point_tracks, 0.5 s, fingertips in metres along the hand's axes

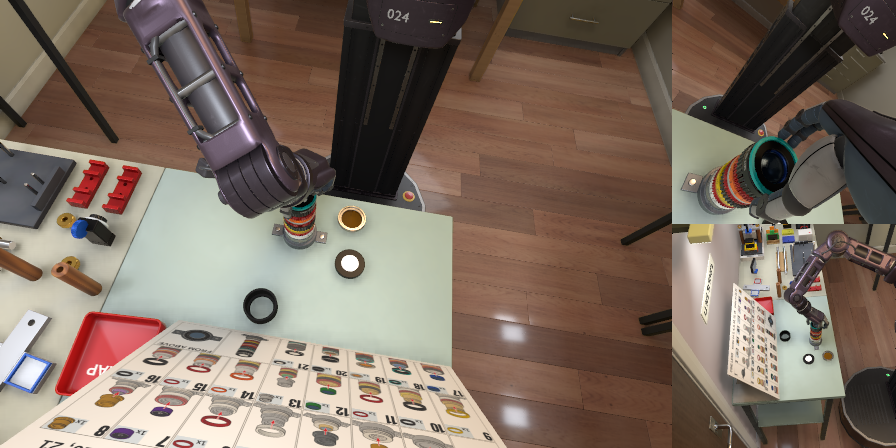R -54 -45 556, -7 45 89, 46 -78 43, 60, tips 13 2 105, 20 75 105, 5 75 105, -8 34 55, -18 33 50. Base. Camera 621, 8 -45 -89
0: (297.9, 141.9, 0.449)
1: (285.8, 213.3, 0.539)
2: (312.3, 174.3, 0.573)
3 thumb: (0.013, 0.002, 0.105)
4 index: (0.020, 0.075, 0.105)
5 middle: (0.005, 0.075, 0.105)
6 ring: (-0.008, 0.034, 0.055)
7 little: (-0.018, 0.033, 0.050)
base: (0.000, 0.000, 0.000)

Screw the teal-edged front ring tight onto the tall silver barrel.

0: (297.1, 142.0, 0.450)
1: (285.7, 211.8, 0.540)
2: (310.3, 175.4, 0.573)
3 thumb: (0.013, 0.006, 0.105)
4 index: (0.020, 0.071, 0.105)
5 middle: (0.005, 0.070, 0.105)
7 little: (-0.017, 0.033, 0.050)
